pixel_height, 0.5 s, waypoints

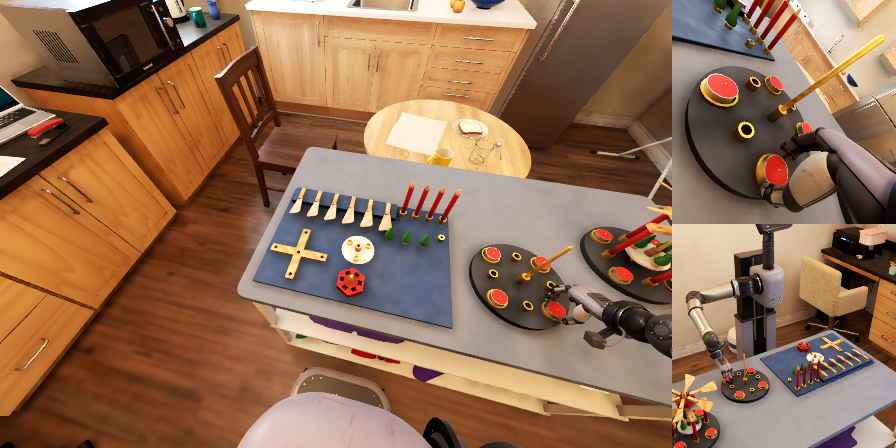R 517 573 173, 0 100 -1, 6 1 100, 32, tips 12 16 104, 20 61 105, 6 61 105, -8 36 47. Base. Camera 607, 0 81 59, 100 0 0

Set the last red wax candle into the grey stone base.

R556308034501500500508t500496500i500504500m500503500r500500500 B500500500
